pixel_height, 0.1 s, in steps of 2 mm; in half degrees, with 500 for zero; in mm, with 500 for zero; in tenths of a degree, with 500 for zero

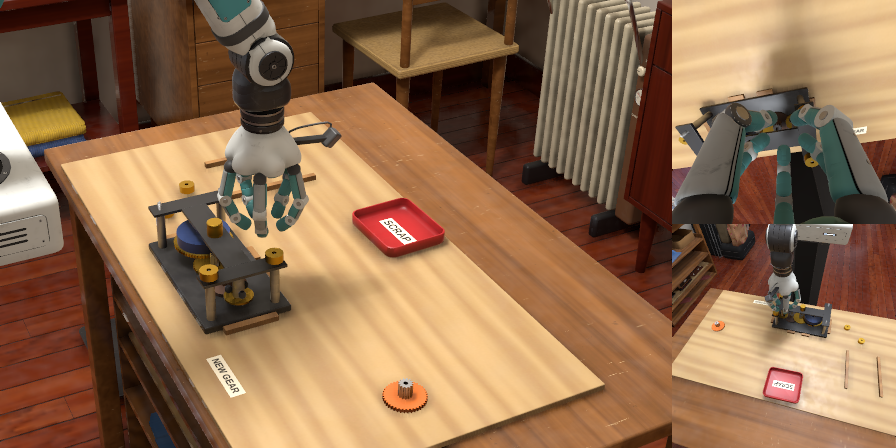R -92 842 1369, -1 100 1, -62 0 -78, 38, tips 0 -27 147, 25 -8 147, 16 22 147, -16 21 147, -25 -8 147. Base. Camera 1748, 1 53 85, 100 -1 0

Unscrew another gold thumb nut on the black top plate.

R272231450500528500501t500500500i500500500m500500500r500500500l500500500 B500500500
